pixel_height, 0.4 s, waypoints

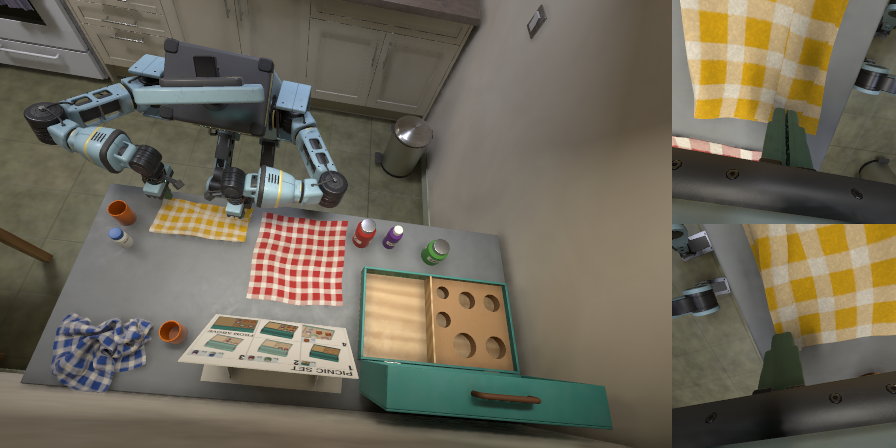R -455 1074 588, 0 100 0, -14 0 -99, 0. L -196 1074 535, 0 100 0, 13 0 99, 1. Base. Camera 1111, 12 90 43, 99 -13 0

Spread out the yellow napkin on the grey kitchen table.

R166198039500499500517 L239215039500499500522 B500500500
